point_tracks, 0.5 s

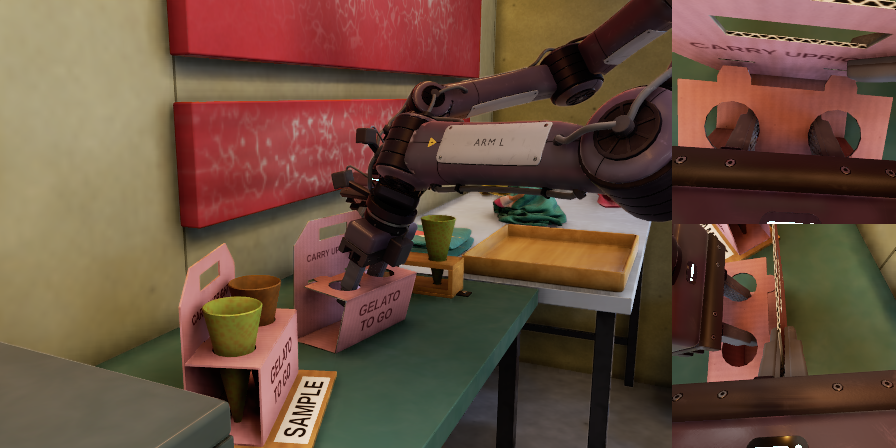R 26 30 967, -45 80 -39, -77 -13 62, 1. L 30 100 915, -31 85 43, 63 -15 76, 44. Base. Camera 334, -1 -98 -19
0: (384.4, 181.9, 1.014)
1: (357.2, 243.6, 0.960)
2: (346.1, 241.5, 0.974)
10: (384.5, 221.9, 0.864)
11: (368.8, 287.0, 0.939)
12: (342.4, 297.4, 0.891)
base: (0.000, 0.000, 0.000)

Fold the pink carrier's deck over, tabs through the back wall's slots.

0: (384.5, 183.7, 1.015)
1: (358.6, 245.6, 0.960)
2: (348.2, 243.9, 0.972)
10: (372.4, 221.7, 0.877)
11: (361.1, 289.3, 0.946)
12: (336.8, 299.1, 0.901)
